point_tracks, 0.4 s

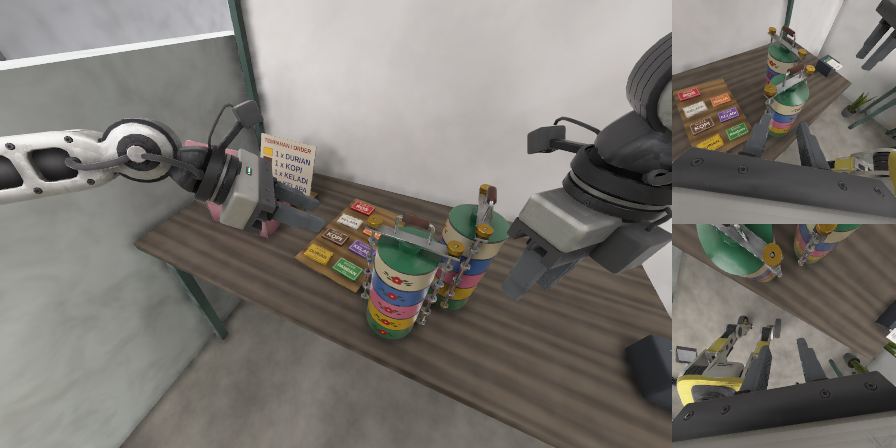R 223 66 291, -1 74 68, 95 -20 23, 36. L -36 -16 380, 80 31 52, 22 65 -72, 36. Base. Head 0 42. Camera 604, 0 -74 -67
0: (605.6, 196.2, 0.210)
1: (510.4, 287.4, 0.285)
2: (548.1, 274.8, 0.298)
10: (229.6, 180.9, 0.317)
11: (314.1, 224.8, 0.359)
12: (308.3, 201.2, 0.400)
base: (0.000, 0.000, 0.000)
head: (-0.001, 0.734)

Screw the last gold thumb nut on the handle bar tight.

0: (623.1, 205.4, 0.200)
1: (520.3, 298.1, 0.274)
2: (559.0, 284.6, 0.287)
10: (220.0, 181.8, 0.311)
11: (307.0, 226.6, 0.353)
12: (302.0, 202.6, 0.394)
head: (-0.004, 0.734)
